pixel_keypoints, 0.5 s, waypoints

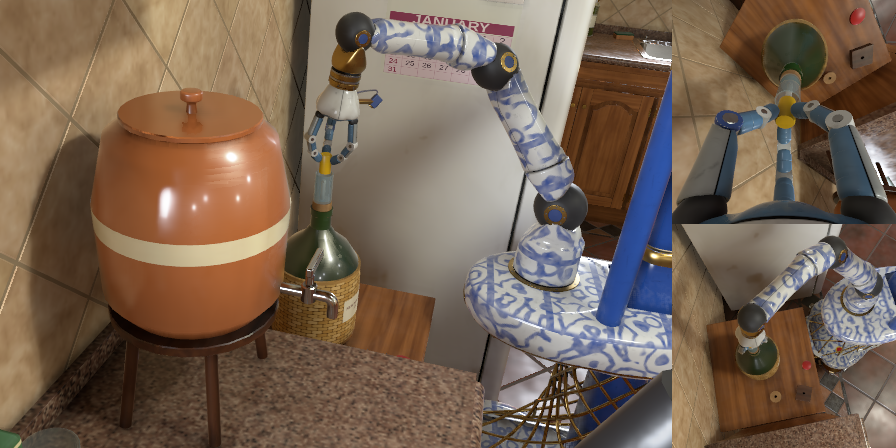R -19 -140 1392, -22 85 49, 5 51 -86, 18, tips 0 -15 146, 15 9 146, -16 9 146. Base. Camera 959, 8 -88 -47

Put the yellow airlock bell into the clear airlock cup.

R502328507488405502489412511t500507497i488495494m511494495 B500499500
